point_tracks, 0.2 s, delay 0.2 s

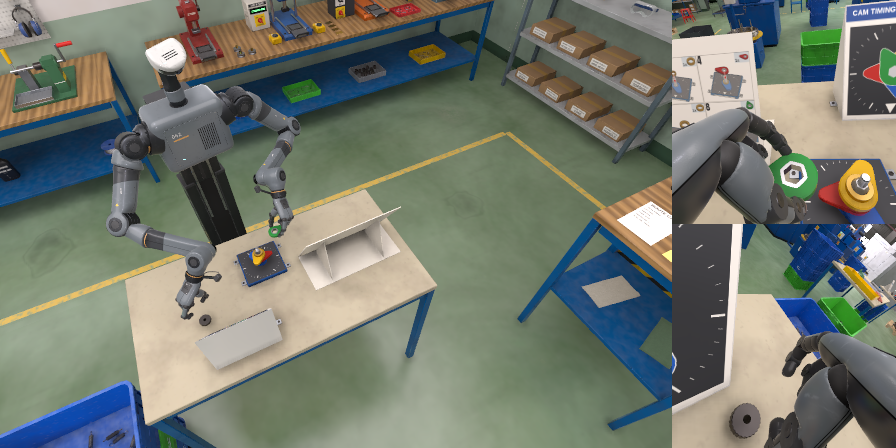R -527 318 1441, 4 63 78, -59 64 -49, 30, tips 17 15 108, 27 78 109, 6 44 75, -13 40 67. L -250 22 1602, -36 78 51, -72 -58 38, 30, tips 16 -15 124, 26 -79 125, 6 -45 64, -14 -43 56. Base. Camera 1415, -4 -63 -77
0: (184.8, 291.7, 1.348)
1: (200.8, 302.2, 1.453)
2: (190.7, 312.0, 1.429)
3: (0.017, 0.015, 0.108)
4: (0.027, 0.078, 0.109)
5: (0.006, 0.044, 0.075)
6: (-0.013, 0.040, 0.067)
10: (283.7, 205.3, 1.541)
11: (271.6, 224.8, 1.612)
12: (279.5, 231.7, 1.593)
13: (0.016, -0.015, 0.124)
14: (0.026, -0.079, 0.125)
15: (0.006, -0.045, 0.064)
16: (-0.014, -0.043, 0.056)
base: (0.000, 0.000, 0.000)

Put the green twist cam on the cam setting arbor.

0: (184.8, 291.7, 1.347)
1: (200.8, 302.2, 1.453)
2: (190.7, 312.1, 1.429)
5: (0.006, 0.044, 0.074)
6: (-0.013, 0.040, 0.066)
10: (281.7, 210.5, 1.517)
11: (269.9, 227.4, 1.597)
12: (273.3, 233.6, 1.580)
13: (0.021, -0.035, 0.121)
14: (0.024, -0.058, 0.121)
